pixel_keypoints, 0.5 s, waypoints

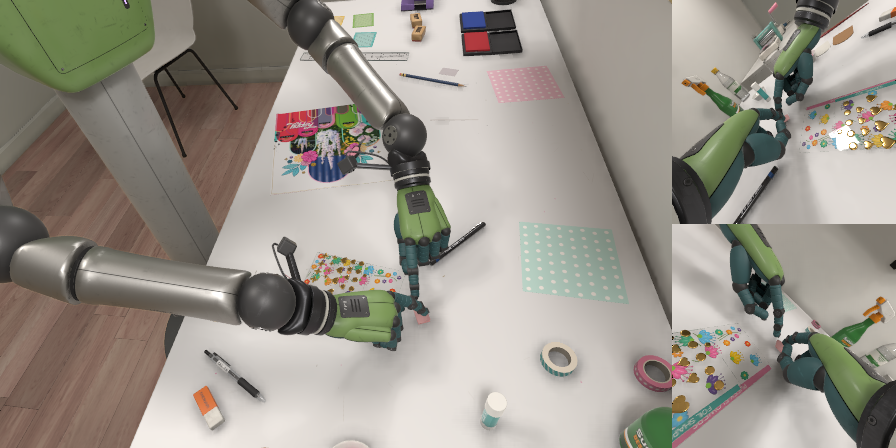R 81 166 667, 38 59 71, 92 -33 -22, 0, tips 33 78 94, 29 110 122, 5 40 64, -10 38 59, -22 37 55. L 134 74 727, 14 83 54, -8 -54 84, 0, tips 33 -78 94, 29 -110 122, 6 -40 64, -10 -38 59, -22 -38 55. Camera 621, -12 -66 -74

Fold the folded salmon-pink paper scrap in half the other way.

R524598490t500500500i500500500m500500500r500499501l500500500 L574472499t500500501i500501500m500501500r500501500l500500500
